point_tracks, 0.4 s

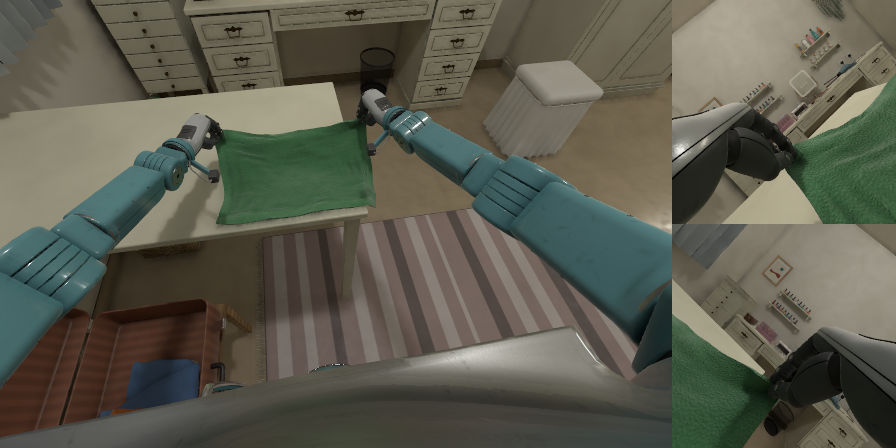R 72 -294 766, -24 -4 97, -32 -94 -12, 0, tips 15 38 125, 21 50 126, 4 47 124. L -311 -224 733, 6 -9 99, -7 99 10, 0, tips 15 -51 120, 22 -54 124, 3 -52 123. Base. Head -10 58. Camera 1391, 0 -53 -85
0: (378.5, 98.5, 0.650)
1: (362.4, 119.1, 0.767)
2: (360.1, 111.8, 0.765)
3: (0.015, 0.038, 0.125)
4: (0.021, 0.050, 0.126)
5: (0.004, 0.047, 0.124)
10: (189.6, 125.7, 0.614)
11: (215.9, 141.3, 0.734)
12: (216.1, 133.5, 0.732)
13: (0.015, -0.051, 0.120)
14: (0.022, -0.054, 0.124)
15: (0.003, -0.052, 0.123)
base: (0.000, 0.000, 0.000)
head: (-0.173, 1.012)

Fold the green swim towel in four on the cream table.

0: (378.2, 97.4, 0.650)
1: (362.4, 118.3, 0.767)
2: (360.1, 111.1, 0.765)
3: (0.020, 0.078, 0.102)
4: (0.018, 0.022, 0.110)
5: (0.005, 0.036, 0.117)
10: (189.0, 124.4, 0.615)
11: (215.3, 140.2, 0.735)
12: (215.5, 132.4, 0.733)
13: (0.020, -0.075, 0.105)
14: (0.019, -0.031, 0.112)
15: (0.005, -0.044, 0.119)
head: (-0.173, 1.011)
